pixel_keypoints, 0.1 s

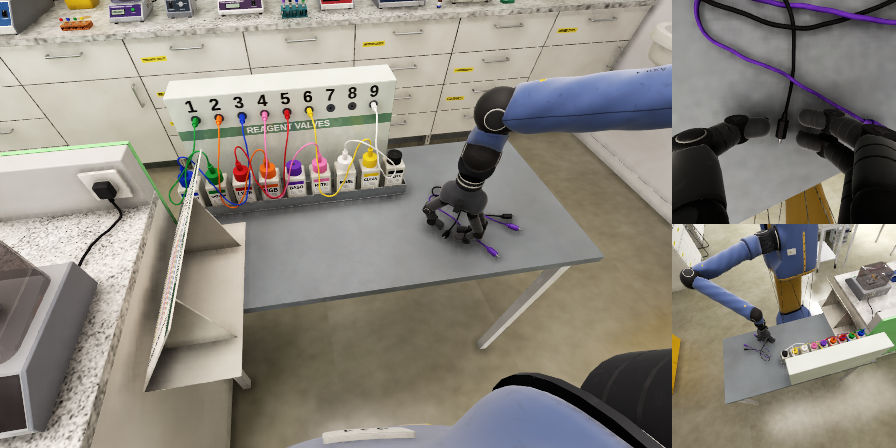R 311 19 884, 1 64 77, 85 40 -34, 30, tips 0 -27 159, 15 25 160, -15 26 161. Base. Camera 1507, 0 -64 -77

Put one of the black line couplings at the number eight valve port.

R622469511600506512620519509t500500500i500500500m500500500 B500500500
